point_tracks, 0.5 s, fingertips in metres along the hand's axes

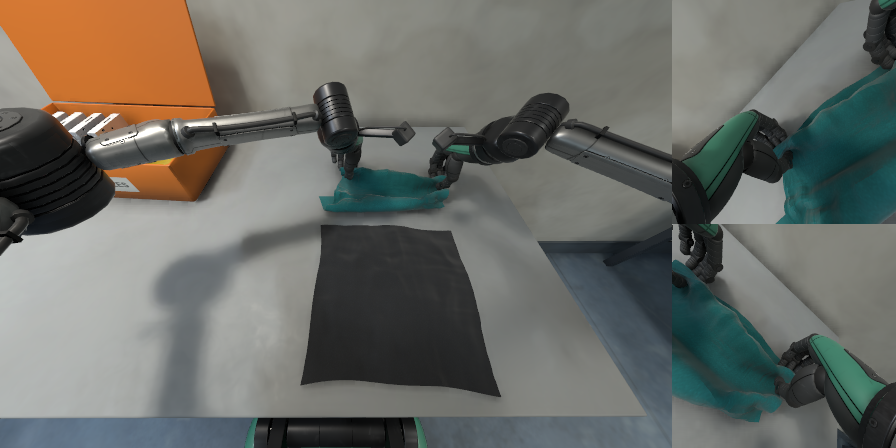R 236 -95 514, 0 59 80, -8 -80 59, 17, tips 17 37 120, 21 67 124, 4 72 124, -13 71 122, -27 73 110. L 33 -118 531, -1 59 81, -20 79 -58, 13, tips 17 -40 119, 21 -65 123, 4 -71 124, -13 -74 122, -28 -76 109. Base. Head 0 38. Camera 368, 0 -60 -80
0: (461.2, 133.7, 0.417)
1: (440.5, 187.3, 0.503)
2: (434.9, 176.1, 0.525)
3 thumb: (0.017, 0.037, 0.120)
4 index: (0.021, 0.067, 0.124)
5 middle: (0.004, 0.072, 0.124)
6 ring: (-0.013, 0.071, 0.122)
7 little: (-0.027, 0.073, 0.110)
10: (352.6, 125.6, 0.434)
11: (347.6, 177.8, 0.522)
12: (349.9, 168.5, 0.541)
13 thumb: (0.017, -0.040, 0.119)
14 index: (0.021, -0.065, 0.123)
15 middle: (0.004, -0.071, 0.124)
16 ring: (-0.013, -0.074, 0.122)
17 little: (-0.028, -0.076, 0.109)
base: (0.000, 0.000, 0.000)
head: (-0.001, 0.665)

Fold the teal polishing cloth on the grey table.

0: (460.7, 135.6, 0.421)
1: (442.5, 192.6, 0.498)
2: (433.1, 174.1, 0.535)
3 thumb: (0.015, 0.018, 0.124)
4 index: (0.021, 0.076, 0.125)
5 middle: (0.004, 0.075, 0.125)
6 ring: (-0.013, 0.074, 0.122)
7 little: (-0.027, 0.076, 0.110)
10: (352.1, 128.2, 0.438)
11: (347.1, 179.6, 0.526)
12: (349.4, 170.3, 0.545)
13 thumb: (0.015, -0.035, 0.122)
14 index: (0.021, -0.063, 0.124)
15 middle: (0.004, -0.065, 0.124)
16 ring: (-0.013, -0.062, 0.122)
17 little: (-0.028, -0.065, 0.109)
head: (0.001, 0.665)
